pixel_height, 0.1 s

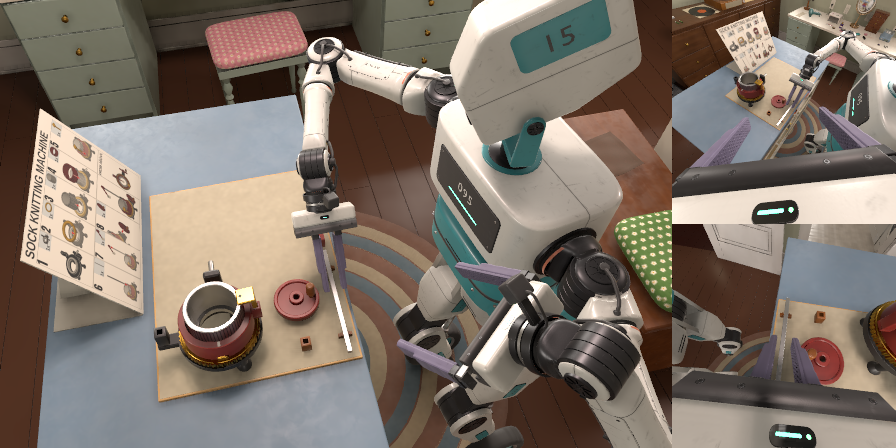R -21 1090 675, 14 77 -63, -98 0 -22, 26. L 129 730 410, -48 64 60, 63 -22 75, 128. Base. Camera 1161, -1 79 61, 100 2 0

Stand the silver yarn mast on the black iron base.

R334286065500500500500 L437308431 B500500500
